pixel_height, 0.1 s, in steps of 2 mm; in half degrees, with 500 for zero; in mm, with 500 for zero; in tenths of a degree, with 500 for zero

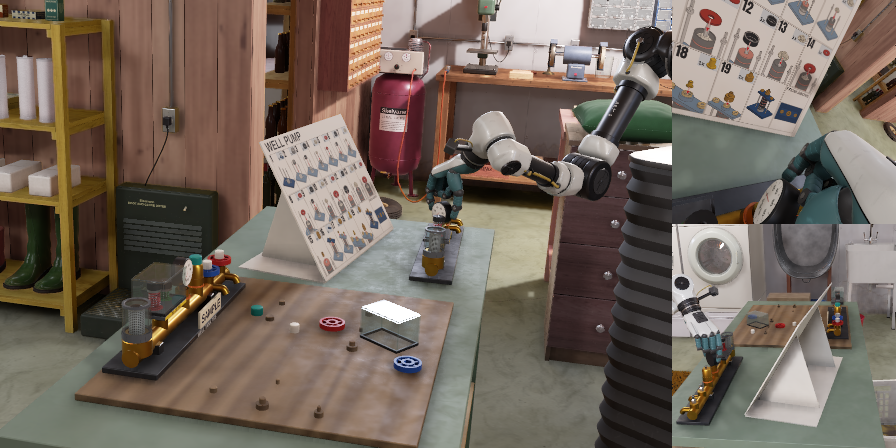R 261 495 1852, -3 100 2, -61 -4 79, 35, tips 15 12 124, 15 82 125, 6 44 74, -10 40 66, -21 39 60. Base. Camera 1482, 1 28 96, 100 -4 0

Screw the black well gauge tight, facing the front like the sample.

R442208494500499500499t500502500i500497500m500500500r500500500l500500500 B500500500
